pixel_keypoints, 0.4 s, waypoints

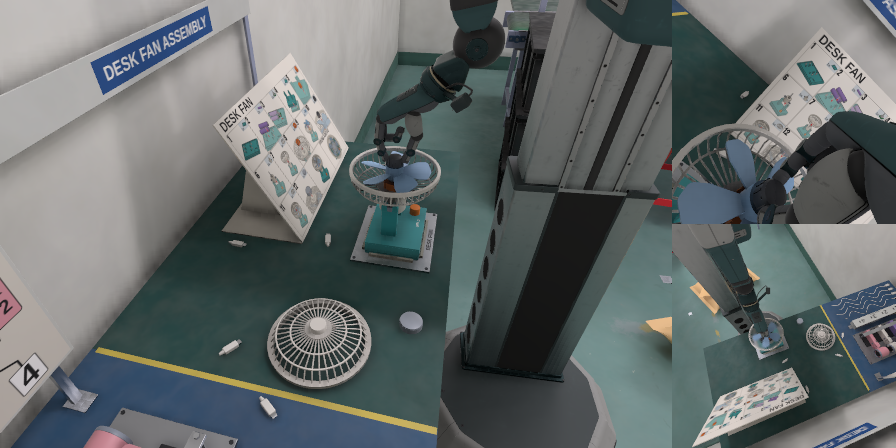R 112 -128 799, 3 77 63, -95 -17 26, 10, tips 13 29 124, 17 65 126, 6 43 70. Base. Camera 608, -4 -78 -63

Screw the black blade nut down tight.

R562305499568398499548394501t504496500i497504500m500500500 B500500500
